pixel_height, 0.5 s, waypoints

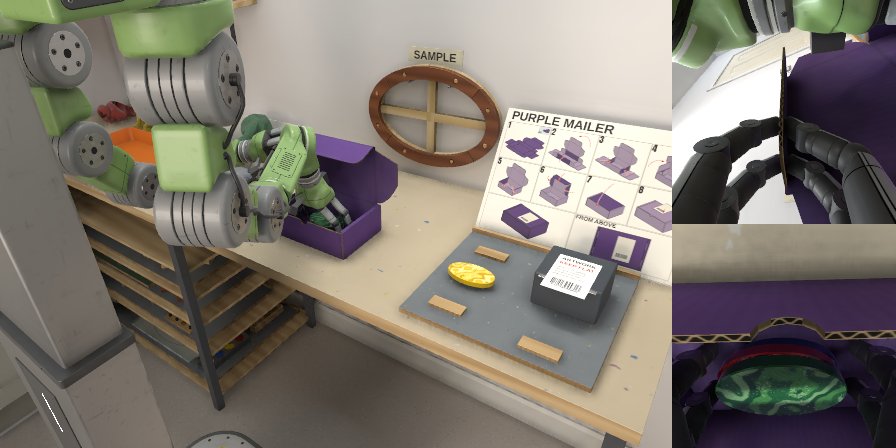R -74 660 1093, 16 97 20, -79 0 62, 109, tips 19 -62 147, 18 62 146, -18 62 147, -18 -62 147. L -107 473 1183, 95 -18 -27, 27 90 34, 0, tips 19 4 146, 18 -8 146, -18 -5 146, -18 8 146. Base. Camera 682, -4 51 86, 100 7 0

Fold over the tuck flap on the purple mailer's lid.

R323216050500501500496t500503501i500499501m500500500r500500500 L304136226453499538500t500475484i500538473m500533477r500464475 B500500500
